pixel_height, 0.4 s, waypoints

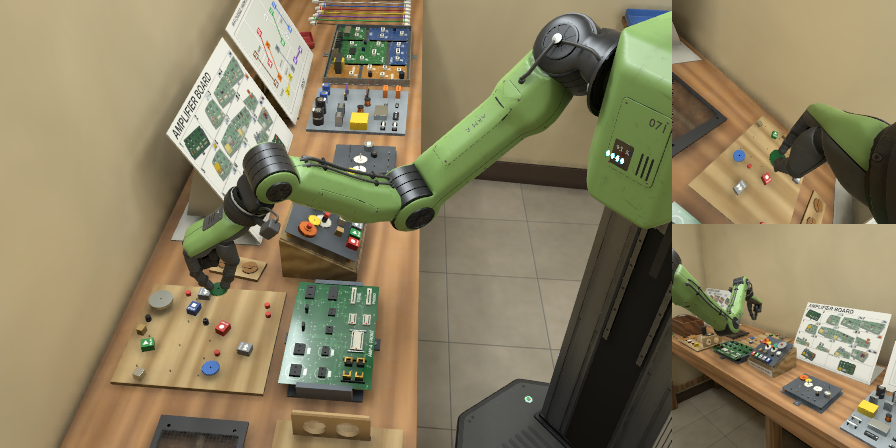R -207 725 727, 1 100 0, -100 1 -6, 2, tips 15 34 124, 16 58 126, 7 45 62, -10 43 56. Base. Camera 894, -1 64 77, 100 2 0

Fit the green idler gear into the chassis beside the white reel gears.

R217280171500500500498t501514495i502485495m500500500r500500500 B402500498
